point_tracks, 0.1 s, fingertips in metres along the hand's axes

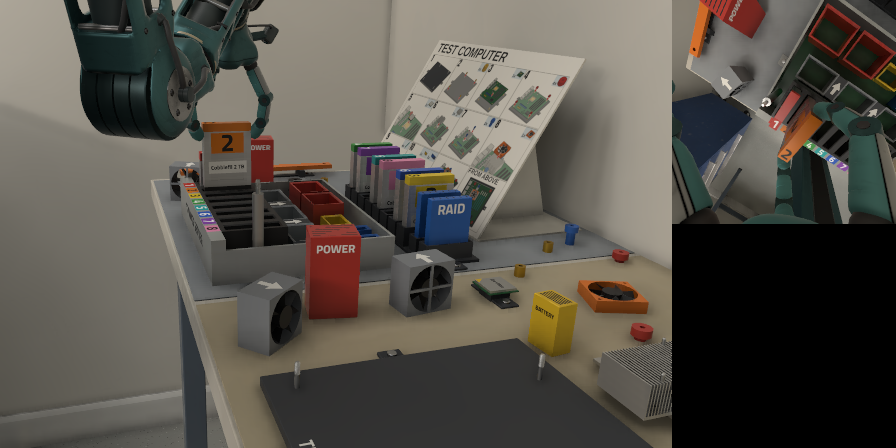R -168 -151 994, -9 87 49, 34 49 -80, 123, tips 0 -116 131, 41 24 154, -39 23 154. Base. Camera 331, 3 -95 -32
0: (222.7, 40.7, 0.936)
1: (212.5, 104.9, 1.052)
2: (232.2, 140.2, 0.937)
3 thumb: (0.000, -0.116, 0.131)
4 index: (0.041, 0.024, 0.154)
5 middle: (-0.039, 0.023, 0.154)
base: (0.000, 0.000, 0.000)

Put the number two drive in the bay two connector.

0: (222.7, 44.4, 0.938)
1: (213.5, 109.8, 1.048)
2: (231.1, 141.7, 0.944)
3 thumb: (0.000, -0.116, 0.132)
4 index: (0.023, 0.013, 0.151)
5 middle: (-0.021, 0.012, 0.150)
